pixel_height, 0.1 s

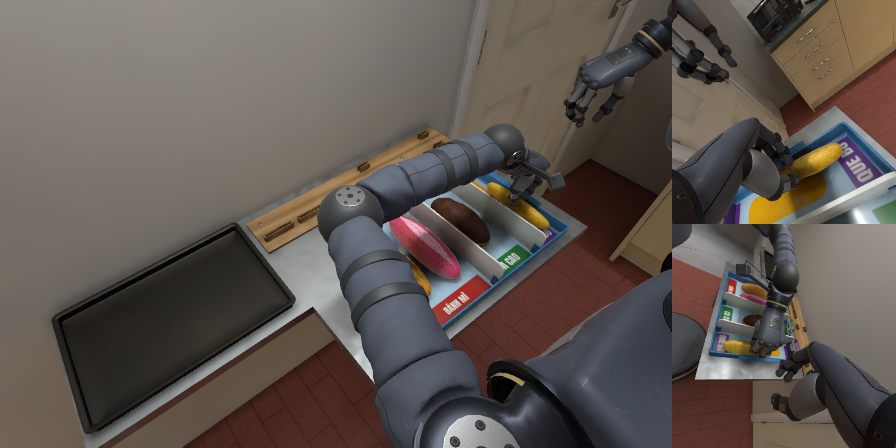R 482 486 687, 0 100 0, -99 0 -11, 24, tips 15 27 124, 24 66 126, 7 66 125, -10 40 66, -21 39 59. L 374 626 616, 9 99 6, -80 11 -59, 7, tips 16 -21 124, 21 -44 118, 5 -43 114, -10 -40 66, -21 -39 60. Base. Camera 672, -3 75 66, 100 4 0

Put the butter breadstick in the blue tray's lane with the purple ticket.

R587116186 L521193047497500504499t501499500i500500500m500500501l500500500 B500500500
